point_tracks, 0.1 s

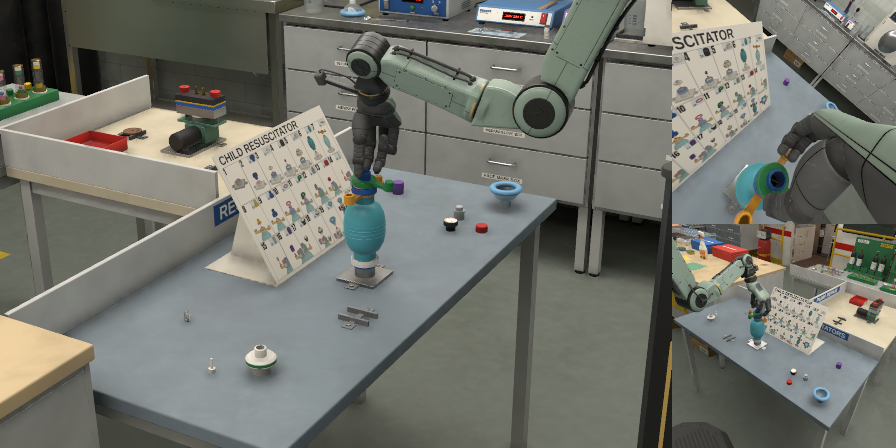R 61 -119 2194, -12 97 21, 37 -15 92, 59, tips 20 17 148, 31 95 150, 8 96 150, -13 49 78. Base. Camera 994, -2 -92 -39
0: (372.6, 107.0, 2.169)
1: (358.2, 167.1, 2.158)
2: (371.5, 163.2, 2.230)
3: (0.020, 0.017, 0.148)
4: (0.031, 0.095, 0.150)
5: (0.008, 0.096, 0.150)
6: (-0.013, 0.049, 0.078)
base: (0.000, 0.000, 0.000)

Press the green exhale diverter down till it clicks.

0: (372.6, 107.0, 2.169)
1: (358.3, 167.1, 2.158)
2: (371.4, 163.2, 2.230)
5: (0.008, 0.095, 0.150)
6: (-0.013, 0.049, 0.079)
